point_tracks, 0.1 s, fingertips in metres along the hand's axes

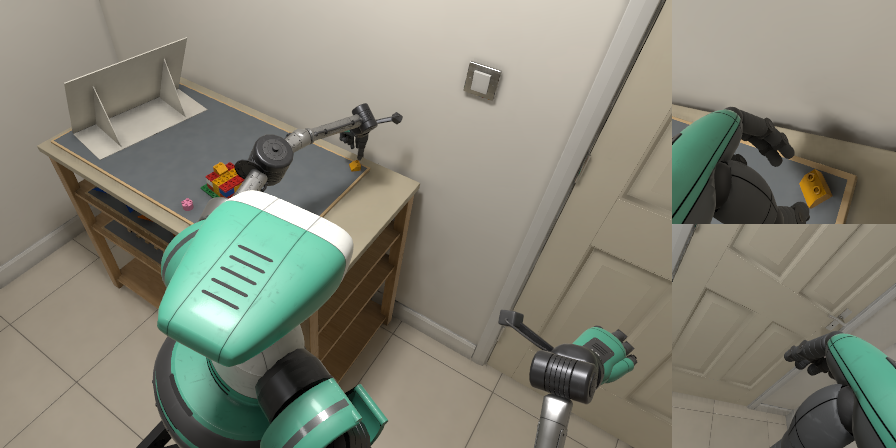R 398 228 814, 21 55 81, 79 -58 20, 96, tips 15 -12 123, 21 106 124, 4 106 125, -13 107 122, -28 104 102. L 67 -231 1577, -2 68 73, 22 71 -66, 43, tips 15 -18 124, 24 -76 126, 7 -76 125, -10 -40 66, -22 -40 59. Base. Camera 1071, 2 -69 -73
0: (596.1, 336.4, 0.717)
1: (554.9, 386.5, 0.802)
2: (604.5, 341.2, 0.825)
3 thumb: (0.015, -0.012, 0.123)
4 index: (0.021, 0.106, 0.124)
5 middle: (0.004, 0.106, 0.125)
6 ring: (-0.013, 0.107, 0.122)
7 little: (-0.028, 0.104, 0.102)
10: (358.2, 117.7, 1.489)
11: (358.8, 155.8, 1.556)
12: (353.9, 143.5, 1.597)
13 thumb: (0.015, -0.018, 0.124)
14 index: (0.024, -0.076, 0.126)
15 middle: (0.007, -0.076, 0.125)
16 ring: (-0.010, -0.040, 0.066)
17 little: (-0.022, -0.040, 0.059)
base: (0.000, 0.000, 0.000)

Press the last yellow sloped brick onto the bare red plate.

0: (596.4, 336.8, 0.716)
1: (555.2, 386.8, 0.802)
2: (604.8, 341.5, 0.825)
10: (358.0, 119.5, 1.495)
11: (358.7, 157.5, 1.562)
12: (353.7, 145.1, 1.604)
14 index: (0.023, -0.076, 0.126)
17 little: (-0.021, -0.039, 0.059)
